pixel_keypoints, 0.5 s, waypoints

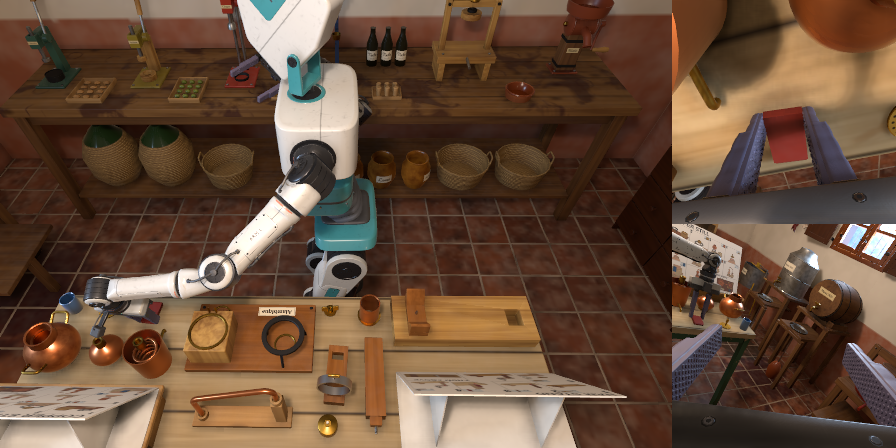R -306 -478 1424, -68 60 -42, -71 -69 17, 128. L -560 281 1229, 4 45 89, -99 -6 8, 39. Base. Camera 1113, -1 -67 -75

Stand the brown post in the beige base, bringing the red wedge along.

L290618486302633487318634488 B500500500
